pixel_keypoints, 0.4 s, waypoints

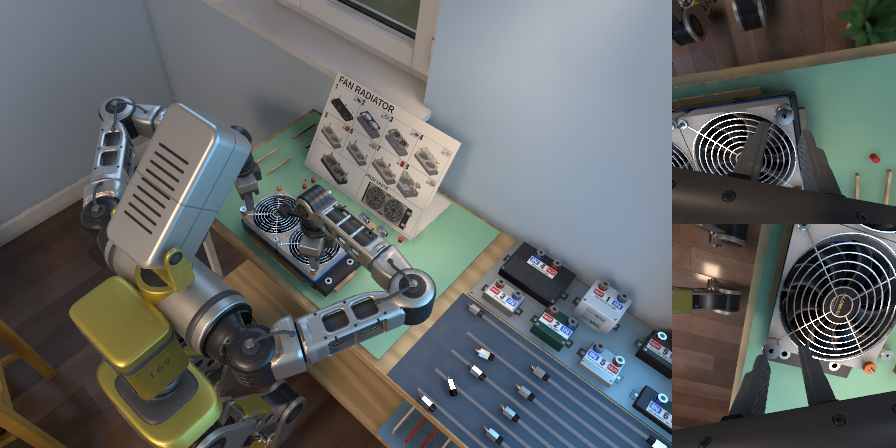R -45 84 1250, 0 62 79, 28 -76 59, 31. L -233 -61 1363, 0 62 79, -41 -72 56, 31. Base. Camera 1938, 0 -62 -79

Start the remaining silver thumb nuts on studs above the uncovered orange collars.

R489491511495547511485526508 L419405510415449502433455517 B500500500
